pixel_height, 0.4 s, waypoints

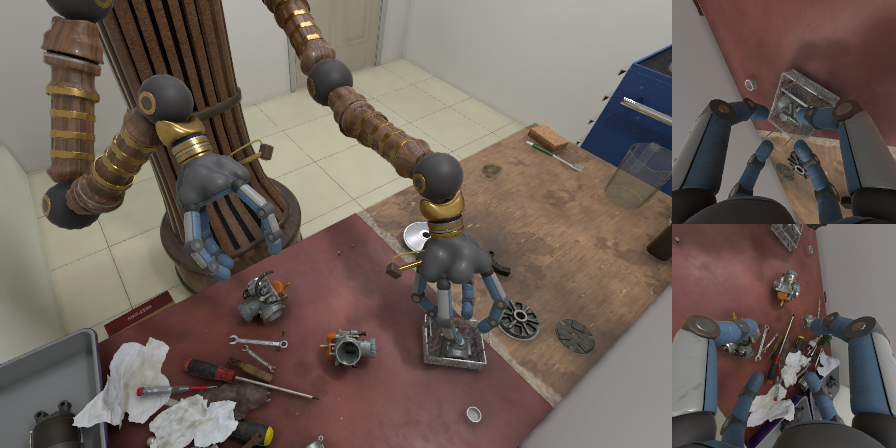R -140 521 399, 45 71 -54, -48 -32 -81, 106, tips 0 -63 179, 63 0 179, 0 63 179, -62 0 179. L 254 635 331, 25 82 -52, -81 47 35, 55, tips 0 37 177, 43 0 178, 0 -38 177, -36 -1 176. Camera 711, 2 74 67, 100 -3 0

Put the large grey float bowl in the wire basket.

R247252190500500500501t500500501i500500500m500500500r500500500 L465297140500500500521t500513503i508500501m500487502r485500503
